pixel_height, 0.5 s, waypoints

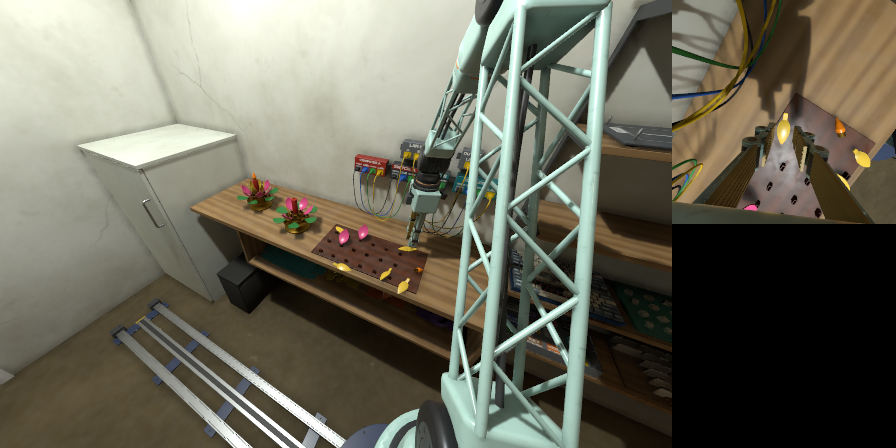R 316 608 716, -1 100 -1, -8 -1 -100, 36. Base. Head -20 37. Camera 682, 0 60 80, 100 0 0

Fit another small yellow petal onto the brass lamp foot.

R409245032500500499500 B500500500
